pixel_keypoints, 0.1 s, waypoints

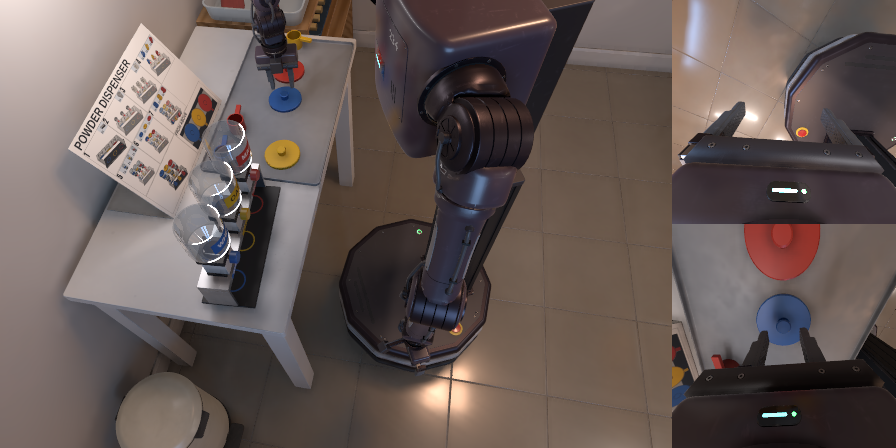R -155 -405 1382, 6 50 87, 100 -6 -3, 44. L 210 352 1326, 6 50 87, -23 -84 50, 110. Base. Camera 1807, -6 -50 -87

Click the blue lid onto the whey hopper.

R439240499 L578669500567655500581722500 B500500500
